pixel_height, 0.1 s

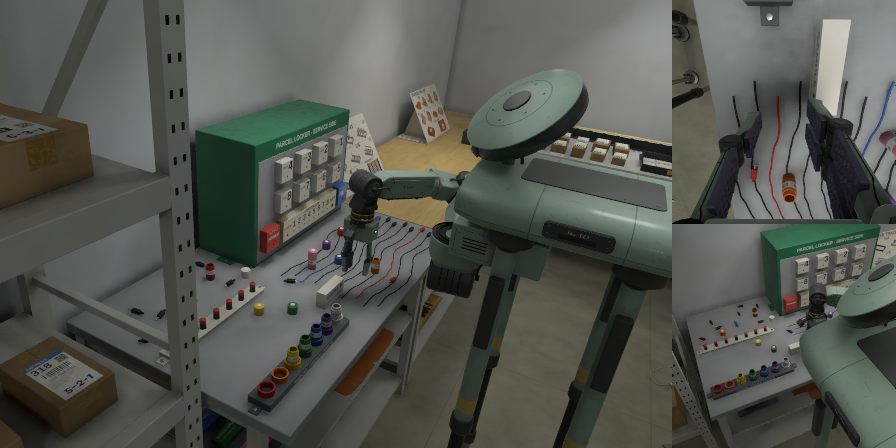R 117 745 1283, 0 100 0, -88 0 48, 44. Base. Camera 857, 3 43 90, 100 -8 0

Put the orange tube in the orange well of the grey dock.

R363258107501500500500 B500500500
